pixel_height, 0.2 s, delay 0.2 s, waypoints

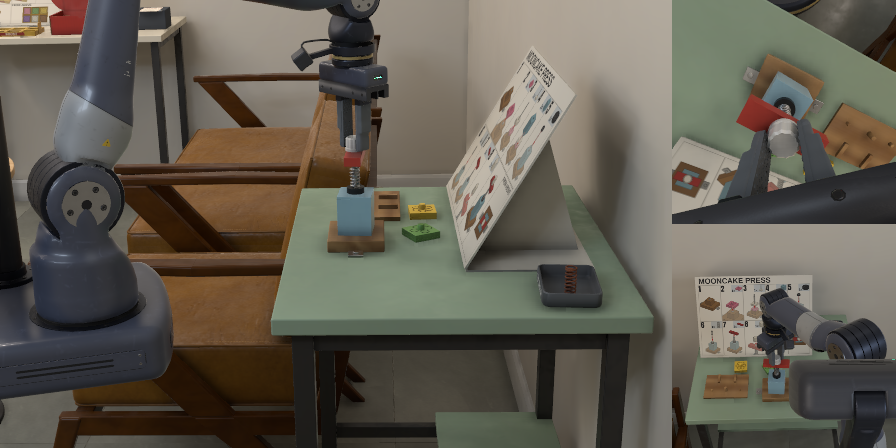R 19 398 1547, 0 100 0, -65 0 76, 27. Camera 566, -1 33 95, 100 2 0

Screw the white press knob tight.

R354140169500488500495
